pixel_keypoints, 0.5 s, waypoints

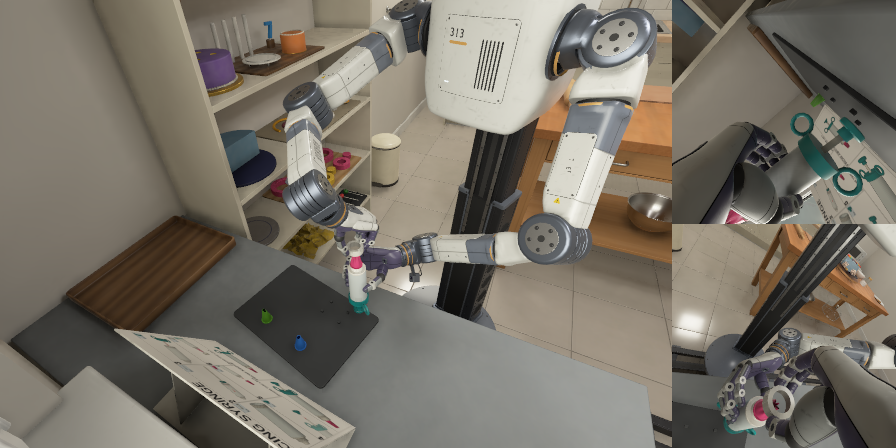R 43 50 765, 6 77 64, 83 -39 40, 32, tips 15 22 124, 24 69 126, 6 69 125, -10 42 56, -22 42 51. L 54 151 847, -55 53 -64, 83 27 -49, 36, tips 15 -20 124, 21 -71 125, 4 -71 125, -13 -72 121, -29 -69 109. Camera 787, -6 -77 -64

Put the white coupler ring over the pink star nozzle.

R521484525513550525526540518t502518496i499490498m500492497r500500500l500500500 L542546500528592504514584495t501468490i500517495m500508498r500503499l500502500
